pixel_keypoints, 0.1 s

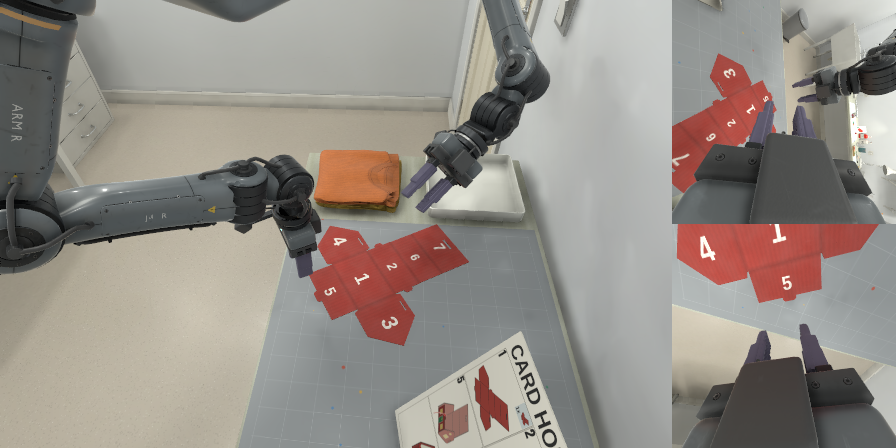R -71 73 841, 4 68 73, 39 66 -64, 44. L 149 -47 788, -68 73 6, -71 -65 -27, 30. Base. Camera 781, -4 -68 -73

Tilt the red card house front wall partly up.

R457490501 L624390501 B513495520
